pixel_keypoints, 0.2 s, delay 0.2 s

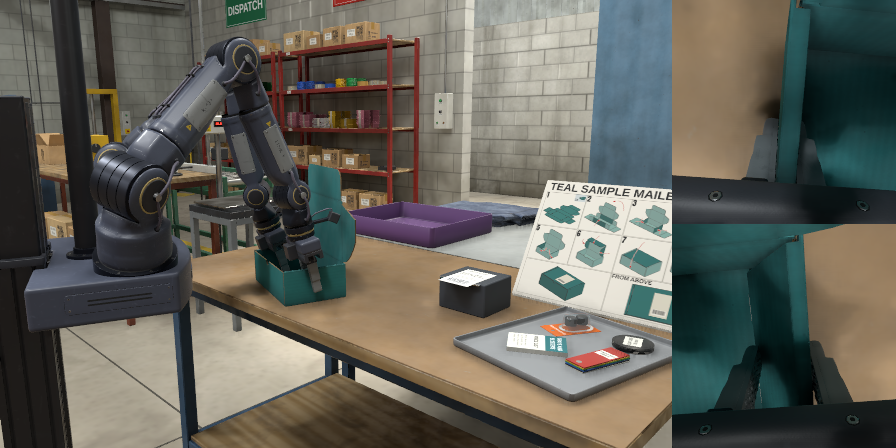R -55 143 1378, 21 94 27, 40 17 -90, 38. L -140 122 1583, 30 91 30, 40 17 -90, 9. Base. Camera 443, -2 -98 -19

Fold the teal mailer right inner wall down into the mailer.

R462531496475595493481601506 L434506500449566503447563498 B500500500
